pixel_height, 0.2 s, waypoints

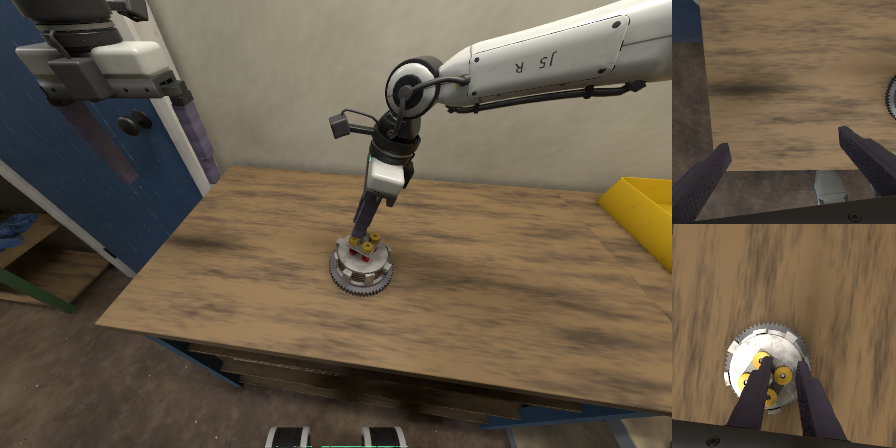R 48 334 321, -20 98 3, 15 0 99, 29. L -270 204 312, 0 100 0, 100 0 0, 128. Base. Head 0 46. Camera 456, 0 72 70, 100 0 0

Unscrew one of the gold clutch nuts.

R358224121500500500471 L169173252 B500500500 E500499
